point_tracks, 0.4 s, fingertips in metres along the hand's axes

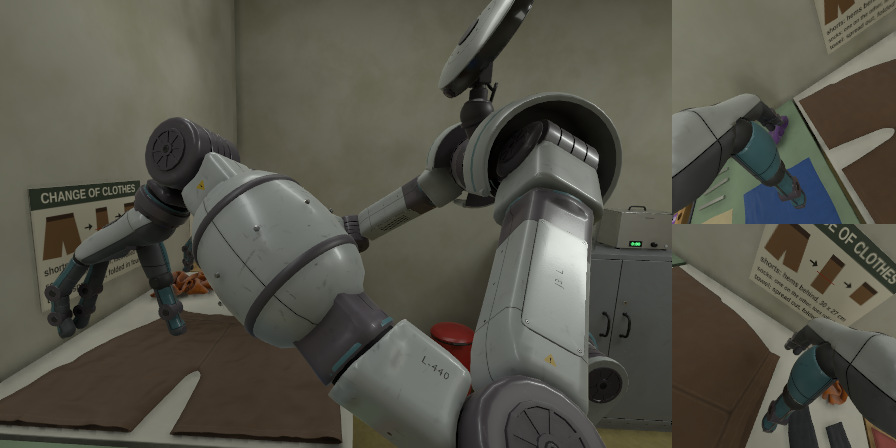R -345 119 1048, -2 99 16, -100 -2 5, 119, tips 21 -14 152, 30 130 154, 6 130 154. L -290 134 515, -2 99 16, 100 3 -5, 119, tips 21 13 152, 30 -130 154, 6 -130 154. Base. Camera 1291, 2 -99 -16
0: (210.3, 223.1, 1.029)
1: (236.3, 266.2, 1.045)
2: (187.5, 264.7, 1.051)
3 thumb: (0.021, -0.014, 0.152)
4 index: (0.030, 0.130, 0.154)
5 middle: (0.006, 0.130, 0.154)
10: (118.2, 234.7, 0.496)
11: (173.8, 322.4, 0.512)
12: (75.7, 318.2, 0.519)
13 thumb: (0.021, 0.013, 0.152)
14 index: (0.030, -0.130, 0.154)
15 middle: (0.006, -0.130, 0.154)
base: (0.000, 0.000, 0.000)

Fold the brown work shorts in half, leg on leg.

0: (203.0, 225.9, 1.029)
1: (225.1, 268.8, 1.046)
2: (184.1, 267.4, 1.051)
3 thumb: (0.022, 0.001, 0.153)
4 index: (0.030, 0.115, 0.155)
5 middle: (0.006, 0.115, 0.154)
10: (101.4, 242.0, 0.520)
11: (147.6, 325.2, 0.536)
12: (68.8, 321.8, 0.542)
13 thumb: (0.022, -0.001, 0.153)
14 index: (0.030, -0.115, 0.155)
15 middle: (0.006, -0.115, 0.154)
